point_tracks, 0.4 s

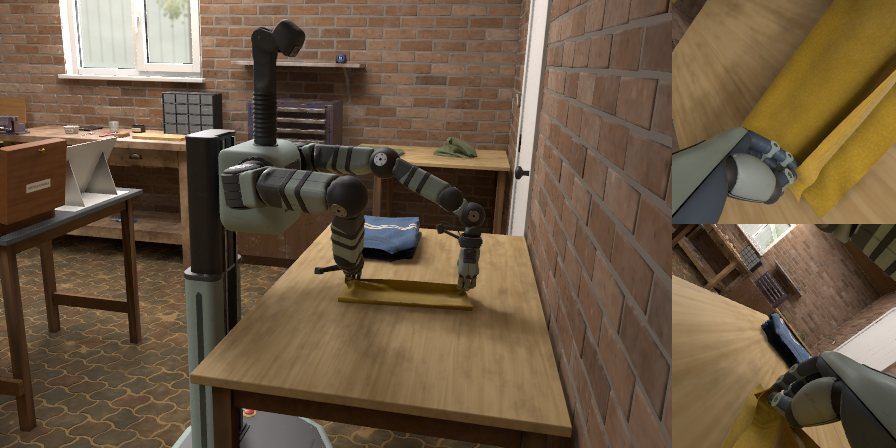R 41 155 1759, 4 74 67, 11 -67 74, 0, tips 15 40 101, 18 49 105, 3 44 103, -11 42 102. L 355 171 1720, 4 74 67, 12 -67 74, 0, tips 13 -42 101, 19 -48 106, 3 -45 105, -10 -40 102. Base. Camera 1438, 2 -97 -26
0: (348.0, 246.9, 1.679)
1: (348.9, 279.4, 1.752)
2: (349.6, 274.3, 1.766)
3: (0.015, 0.040, 0.101)
4: (0.018, 0.049, 0.105)
5: (0.003, 0.044, 0.103)
6: (-0.011, 0.042, 0.102)
10: (465.5, 253.5, 1.641)
11: (461.2, 281.2, 1.728)
12: (461.4, 286.5, 1.713)
13: (0.013, -0.042, 0.101)
14: (0.019, -0.048, 0.106)
15: (0.003, -0.045, 0.105)
16: (-0.010, -0.040, 0.102)
base: (0.000, 0.000, 0.000)

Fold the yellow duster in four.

0: (348.1, 248.3, 1.688)
1: (348.7, 282.5, 1.754)
2: (349.4, 277.8, 1.769)
3: (0.017, 0.061, 0.089)
4: (0.016, 0.030, 0.096)
5: (0.004, 0.039, 0.100)
10: (465.2, 254.4, 1.650)
11: (461.0, 284.4, 1.731)
12: (461.3, 289.4, 1.715)
13: (0.017, -0.062, 0.089)
14: (0.017, -0.028, 0.096)
15: (0.004, -0.037, 0.101)
